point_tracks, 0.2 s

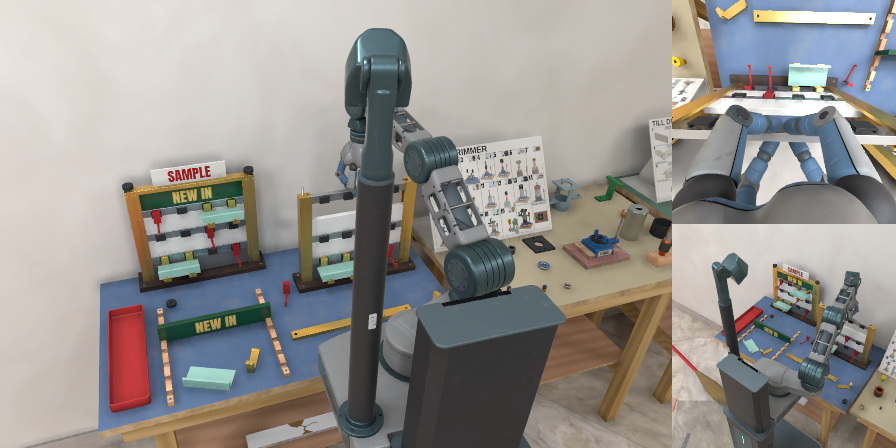R 64 -95 1584, -2 83 55, -91 -24 34, 20, tips 0 -16 152, 13 0 151, 0 23 155, -22 0 155. Base. Camera 1096, 2 -83 -55
0: (359.2, 151.4, 1.518)
1: (364.0, 191.2, 1.578)
2: (351.1, 188.1, 1.591)
3: (0.000, -0.016, 0.152)
4: (0.013, 0.000, 0.151)
5: (0.000, 0.023, 0.155)
6: (-0.022, 0.000, 0.155)
base: (0.000, 0.000, 0.000)

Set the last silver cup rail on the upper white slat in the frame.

0: (358.7, 161.2, 1.533)
1: (360.9, 199.5, 1.596)
2: (353.0, 197.6, 1.604)
3: (-0.001, -0.007, 0.147)
4: (-0.010, 0.002, 0.134)
5: (-0.003, -0.011, 0.132)
6: (0.012, 0.003, 0.131)
